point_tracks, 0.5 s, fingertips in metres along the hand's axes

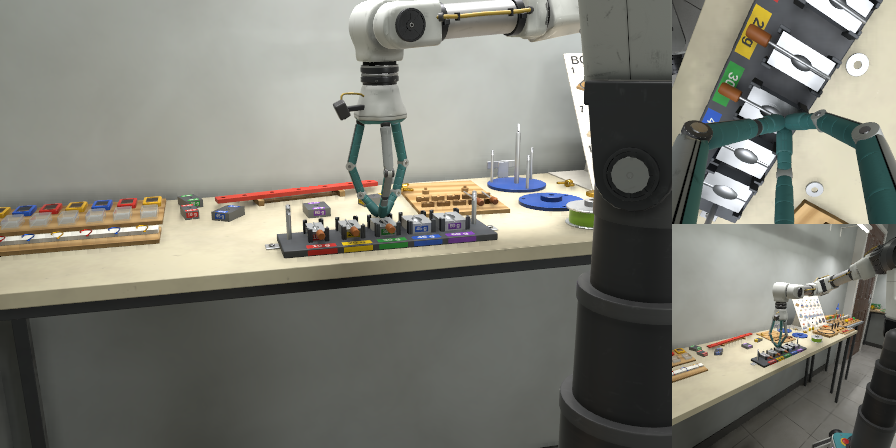R 74 -24 1178, 3 96 27, -18 -26 95, 0, tips 0 -5 200, 5 4 200, -6 4 200. Base. Camera 342, -3 -96 -27
0: (379.4, 135.3, 1.146)
1: (381.8, 209.6, 1.168)
2: (378.8, 206.8, 1.187)
3 thumb: (0.000, -0.005, 0.200)
4 index: (0.005, 0.004, 0.200)
5 middle: (-0.006, 0.004, 0.200)
base: (0.000, 0.000, 0.000)

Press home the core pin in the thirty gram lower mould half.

0: (379.6, 144.4, 1.151)
1: (383.0, 219.3, 1.167)
2: (378.0, 214.1, 1.199)
3 thumb: (0.000, 0.015, 0.191)
4 index: (-0.019, -0.011, 0.187)
5 middle: (0.018, -0.011, 0.187)
